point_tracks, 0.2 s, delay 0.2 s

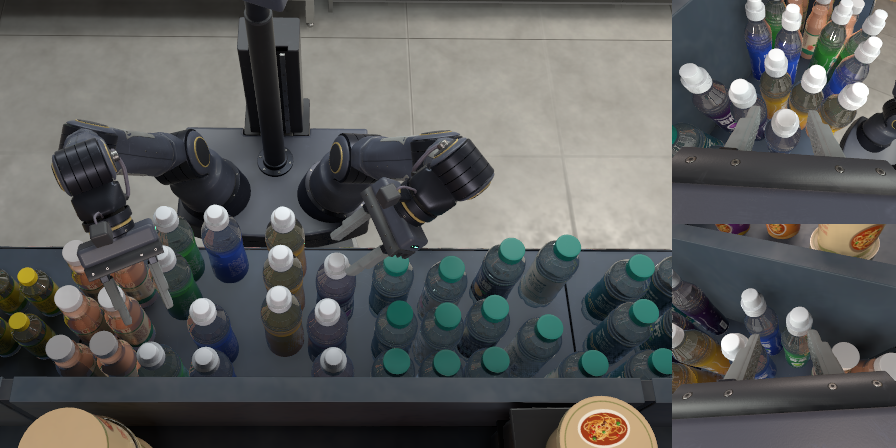R -280 123 1089, 31 91 29, -91 37 -19, 52. L 17 42 1131, -71 53 47, -36 -84 41, 53. Base. Camera 2553, 1 -44 -90
0: (113.2, 233.3, 1.055)
1: (168.9, 296.9, 1.096)
2: (121.9, 316.3, 1.083)
10: (405.4, 208.2, 1.076)
11: (337.8, 230.2, 1.146)
12: (355.1, 270.7, 1.117)
base: (0.000, 0.000, 0.000)

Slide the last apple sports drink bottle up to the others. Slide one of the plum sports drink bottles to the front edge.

0: (101.5, 250.3, 1.049)
1: (158.3, 314.2, 1.087)
2: (110.8, 334.2, 1.072)
10: (415.0, 203.0, 1.079)
11: (347.6, 224.9, 1.151)
12: (364.7, 265.2, 1.121)
base: (0.000, 0.000, -0.001)
